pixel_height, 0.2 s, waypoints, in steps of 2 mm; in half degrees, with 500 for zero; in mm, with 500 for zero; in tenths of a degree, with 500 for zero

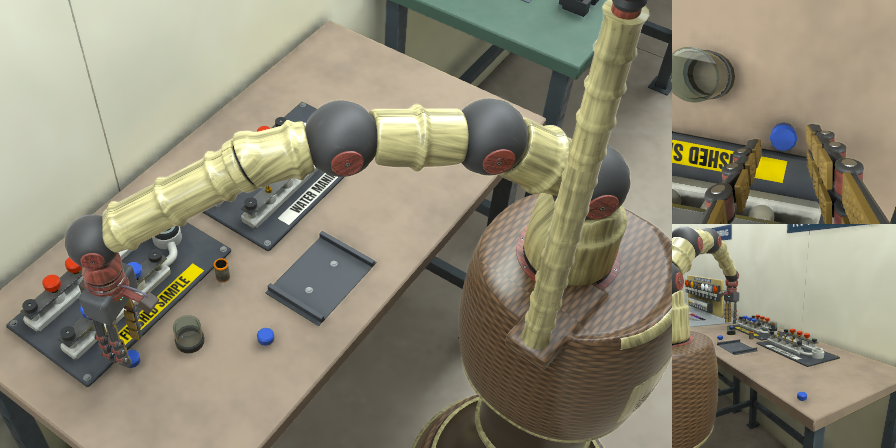R -373 1352 897, 1 100 0, -39 0 -92, 45. Base. Camera 2297, 0 76 66, 100 0 0

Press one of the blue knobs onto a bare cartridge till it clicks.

R127350460500500501460 B500500500
